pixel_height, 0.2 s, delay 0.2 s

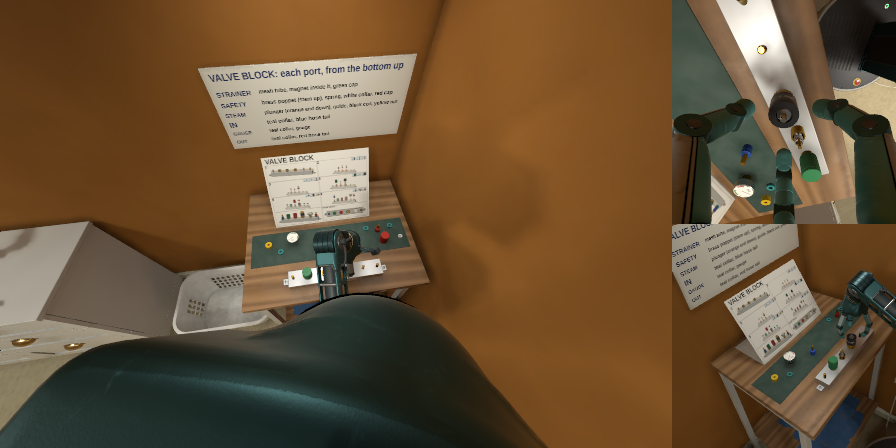R 29 723 313, 0 100 0, -67 -1 -74, 66, tips 0 -42 155, 36 21 155, -36 21 155. Base. Head 20 57. Camera 844, 0 84 54, 100 0 0

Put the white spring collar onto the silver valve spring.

R343261121500500500581t500458497i538521497m462521497 B500500500
